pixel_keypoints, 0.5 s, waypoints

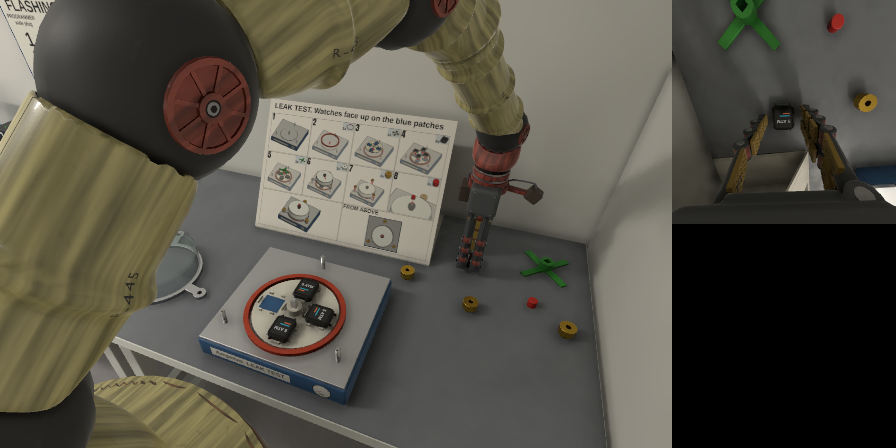R 284 58 859, 2 79 61, -41 56 -72, 54. Base. Camera 1393, -3 -79 -61

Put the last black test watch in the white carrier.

R644473503634534487632550521 B500500500
